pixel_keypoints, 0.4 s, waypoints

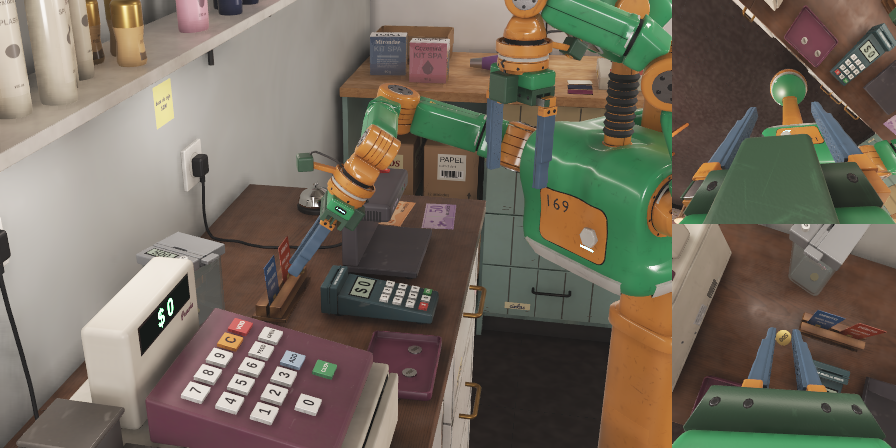R -61 62 1355, -54 77 34, 1 -40 92, 23. L 240 -73 1147, 2 92 40, -52 -33 79, 80. Camera 728, -2 -92 -40

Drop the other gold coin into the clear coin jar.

R447432524407524527409509523 L683285500
